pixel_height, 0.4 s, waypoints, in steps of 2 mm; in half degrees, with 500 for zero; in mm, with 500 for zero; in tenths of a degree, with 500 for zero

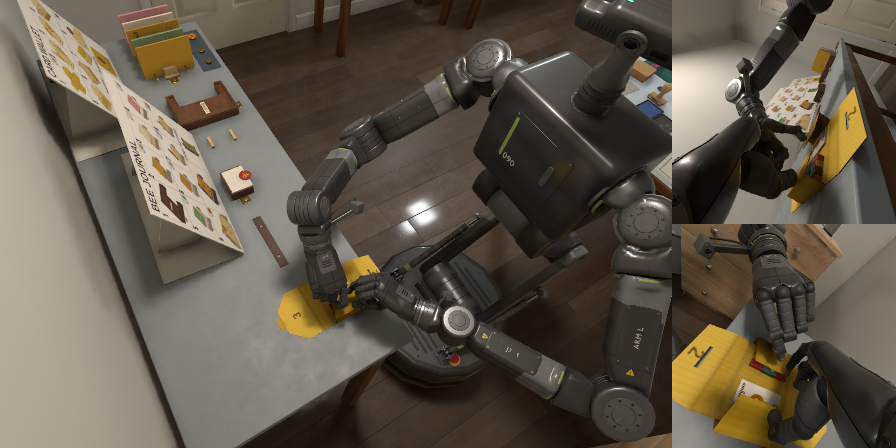R 68 907 403, 0 100 0, 42 0 -91, 40, tips 15 10 115, 15 85 116, 6 44 75, -10 40 66, -22 39 60. L 120 889 380, -80 61 1, 45 61 -65, 8, tips 15 -31 125, 15 -63 125, 6 -44 75, -10 -40 66, -22 -39 60. Base. Camera 1738, 7 84 54, 100 -9 0

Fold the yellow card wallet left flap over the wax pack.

R329289414508500504501t499500500i500500500m500500500r500500500l500500500 L367287432514477504501t501501499i500500500m499500500r499500500l500500500 B500500500
